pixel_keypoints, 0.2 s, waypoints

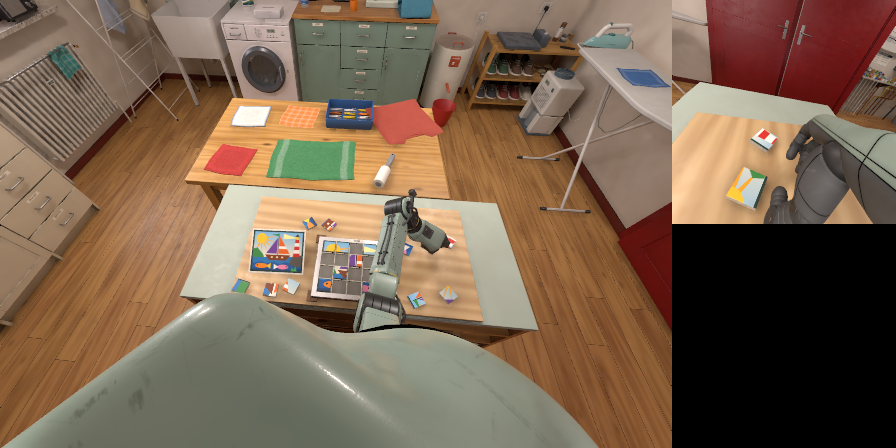R 342 63 978, 15 31 94, 87 41 -28, 28, tips 22 24 129, 22 89 131, 8 52 90, -13 48 79. Base. Head 46 55. Camera 892, 0 -57 -82

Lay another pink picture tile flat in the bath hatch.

R616506517604516513613523515t500500500i500500500m500500499r500500499 B500500500 E500500
